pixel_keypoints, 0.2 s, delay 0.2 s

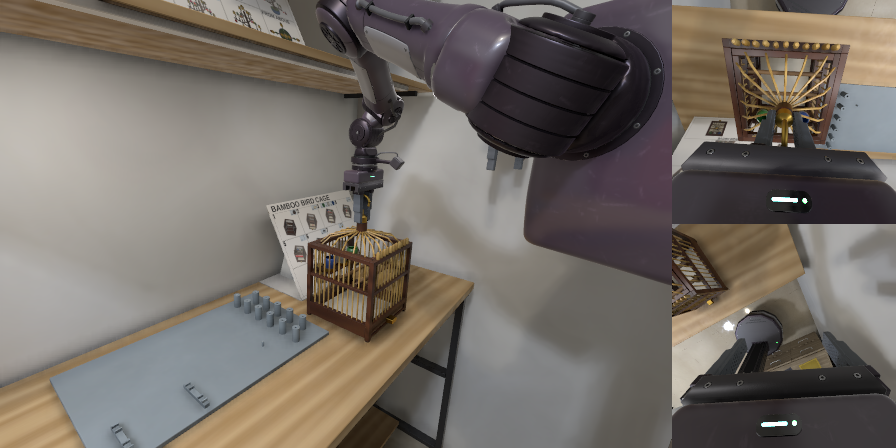R 459 -159 900, -4 96 27, 86 -10 50, 110. L 67 -19 855, -3 96 28, -64 19 -74, 24. Base. Camera 487, 4 -96 -27

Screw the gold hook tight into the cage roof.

R675342499 L527419499521488517529489481 B500500500
